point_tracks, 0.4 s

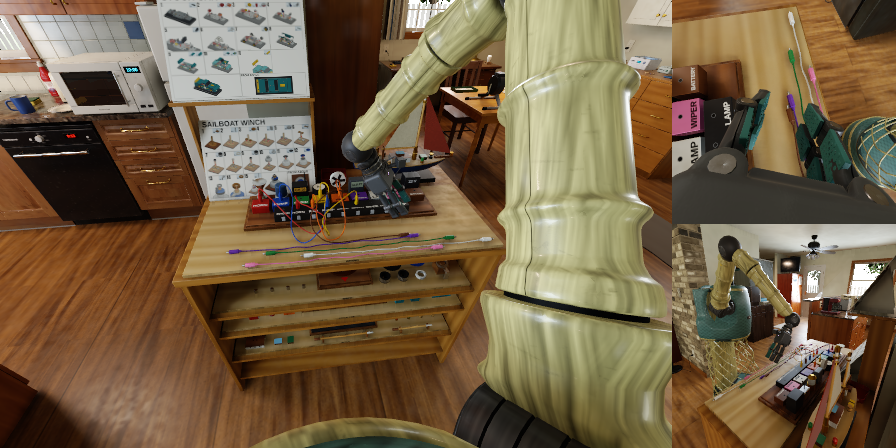R 196 -59 848, 60 65 47, -29 72 -62, 47. Base. Head -29 39. Camera 620, 0 -77 -64
0: (378.1, 175.5, 0.791)
1: (400.1, 196.7, 0.869)
2: (396.9, 211.5, 0.827)
base: (0.000, 0.000, 0.000)
head: (-0.514, 0.689)

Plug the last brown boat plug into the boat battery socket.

0: (378.5, 190.5, 0.807)
1: (405.7, 206.0, 0.874)
2: (404.4, 221.4, 0.831)
